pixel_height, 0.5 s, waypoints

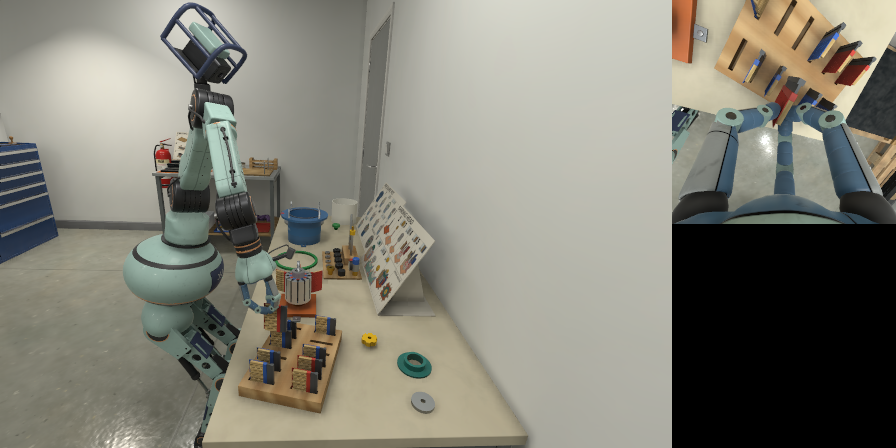R -143 457 676, 26 96 -3, -11 0 -99, 2, tips 0 -13 145, 6 5 143, -5 5 143. Base. Camera 612, 2 33 95, 100 -5 0

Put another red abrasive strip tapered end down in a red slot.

R276261214505444502508t500519489i481488485m521486483 B500500500
